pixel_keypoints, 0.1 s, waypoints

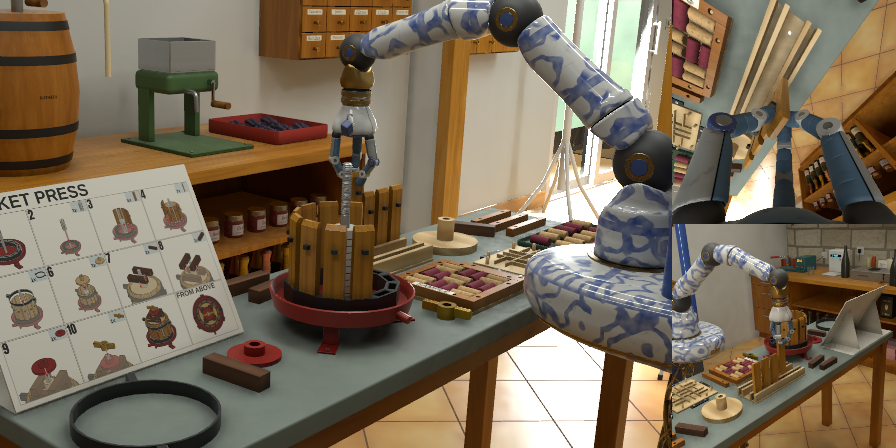R 33 -93 1859, -4 97 25, -75 -20 63, 6, tips 0 -19 145, 5 4 144, -6 4 144. Base. Camera 572, 4 -97 -25

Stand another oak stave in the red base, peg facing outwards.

R537320447538415448529413446t500509496i490493493m511493493
